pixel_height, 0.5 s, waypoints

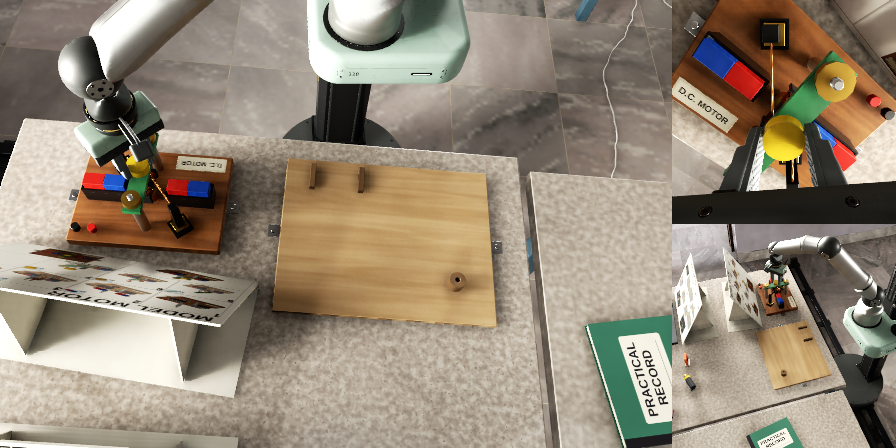R -268 801 487, 0 100 0, -74 0 -67, 33. Base. Camera 923, 6 90 44, 100 -6 0

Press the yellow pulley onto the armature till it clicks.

R136161126500500500490 B500500500
